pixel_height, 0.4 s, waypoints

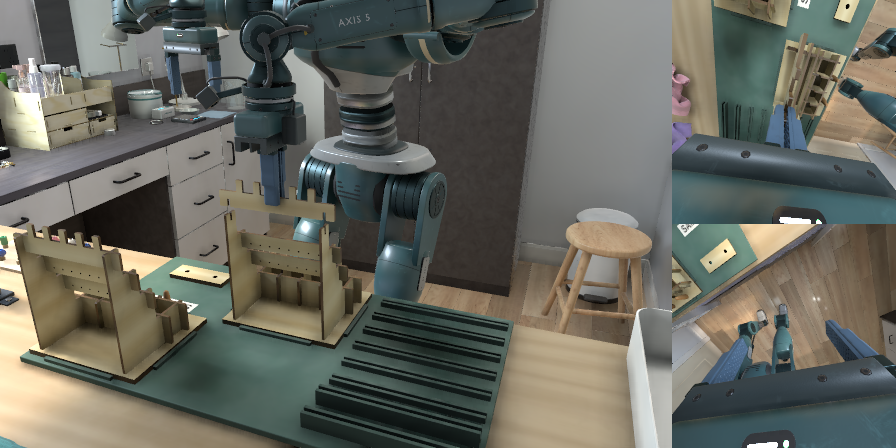R -283 175 1148, 0 100 0, -79 0 61, 110. L -87 256 742, 0 100 0, 38 0 93, 4. Base. Camera 487, 0 38 93, 100 1 0

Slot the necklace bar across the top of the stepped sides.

R194090312 L273199224501500500496 B500500500
